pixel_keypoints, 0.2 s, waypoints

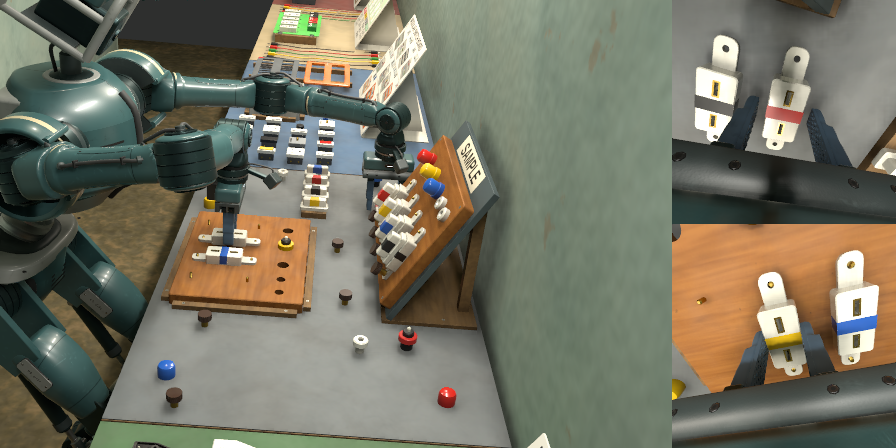R -212 18 1553, -9 88 46, -1 46 -89, 35. L 108 -44 1775, -8 88 46, -100 -6 -4, 54. Base. Camera 1595, 8 -88 -46

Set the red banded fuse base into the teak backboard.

R395434501395512491393518511 L552400501 B500500500
